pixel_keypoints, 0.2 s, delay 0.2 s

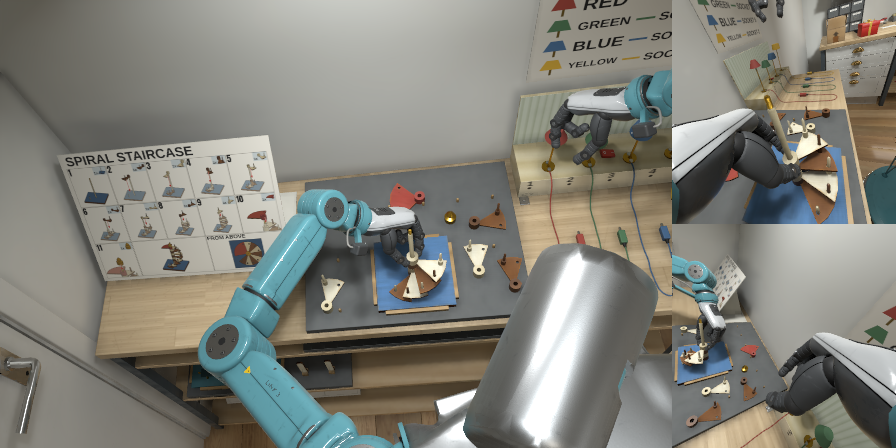R 383 -124 1020, -13 67 73, -63 -63 46, 16, tips 15 25 124, 16 69 125, 7 43 74. L 143 59 1168, 39 72 57, -78 59 -21, 8, tips 16 -30 124, 16 -61 126, 7 -45 63. Base. Camera 1953, -14 -49 -86

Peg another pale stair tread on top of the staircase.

R761297500739397499720376501t500500500i501500500m500501500 L552475500568554499581536501t500508500i500491500m500500502 B500500500
